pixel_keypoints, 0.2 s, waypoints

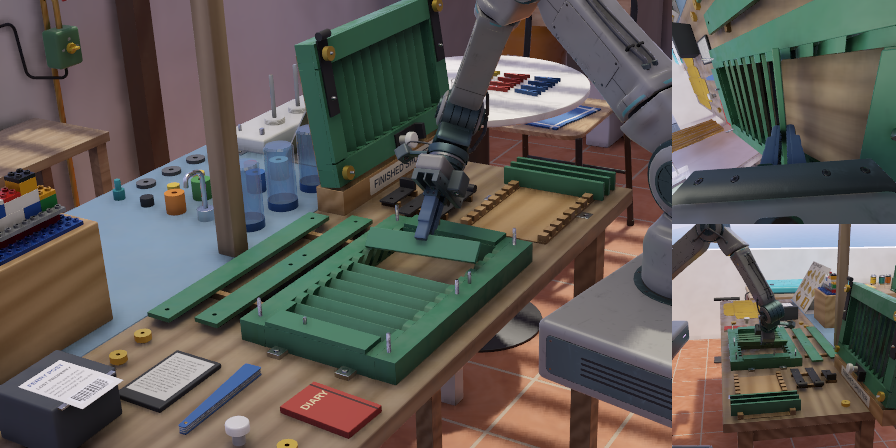R 144 17 1826, -29 91 -28, 44 39 81, 7. Base. Camera 1608, -6 -91 -40

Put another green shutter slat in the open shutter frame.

R605417500584512501589519498 B500500500
